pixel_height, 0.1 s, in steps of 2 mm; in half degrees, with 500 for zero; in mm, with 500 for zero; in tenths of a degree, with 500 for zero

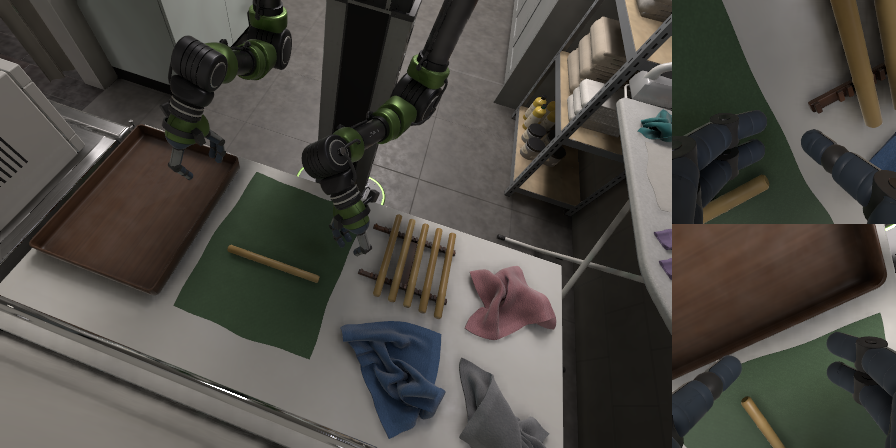R -258 629 494, 0 100 0, 63 0 78, 60, tips 0 -39 145, 12 38 147, -12 38 147. L 100 698 332, 13 98 -16, 63 -21 -75, 24, tips 0 21 145, 12 -20 147, -12 -20 147. Base. Camera 1628, 8 87 48, 100 -9 0

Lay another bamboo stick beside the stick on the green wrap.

R201163499500500500501t500500499i500500500m500500500 L366243463500480499501t500500500i500500500m500500500 B500500500
